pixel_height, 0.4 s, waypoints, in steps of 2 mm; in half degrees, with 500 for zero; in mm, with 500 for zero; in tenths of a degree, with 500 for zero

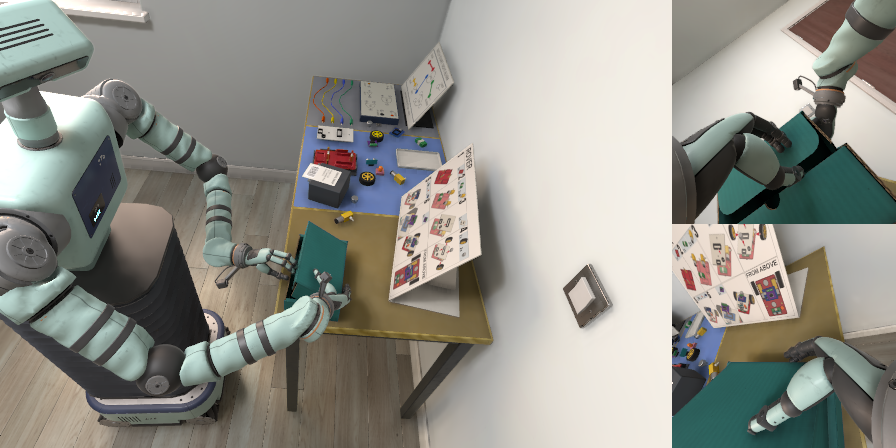R 60 794 520, -17 33 93, 81 58 -5, 81, tips 14 -10 103, 18 89 104, 3 89 105. L -49 794 537, 86 42 -28, -43 90 2, 30, tips 13 -18 104, 18 -60 105, 4 -62 104. Base. Camera 1691, 7 74 67, 100 -9 0

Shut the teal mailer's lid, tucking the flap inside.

R328280446493497483500t497500499i500499501m499494502 L285276440503500522496t500497501i500502500m500501502 B500500500
